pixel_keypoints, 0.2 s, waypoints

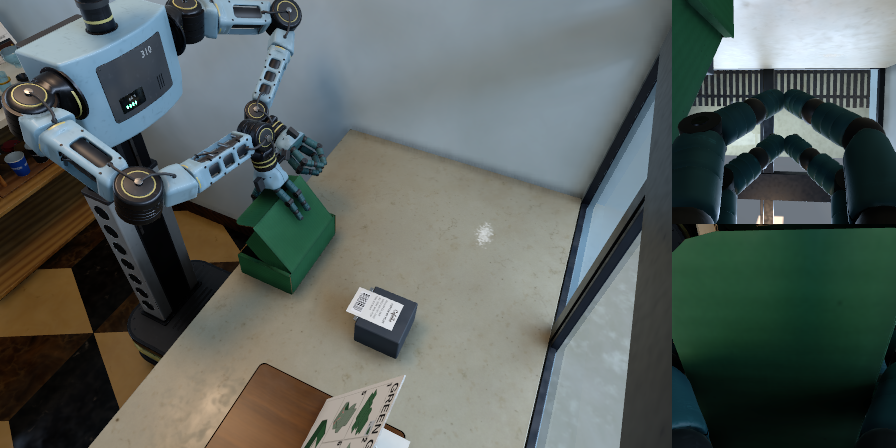R -146 -45 1261, 18 74 65, 86 19 -46, 112, tips 19 -66 131, 19 72 129, -19 72 129, -19 -65 131. L -47 -157 1314, 77 63 1, 51 -63 59, 0, tips 19 6 130, 19 -7 130, -19 -6 130, -19 7 130. Base. Camera 1024, 0 -68 -73

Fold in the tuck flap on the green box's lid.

R432417498423463498461480506t500501500i500494502m500495501r500500500 L448372500t500499499i500503498m500503499r500497499
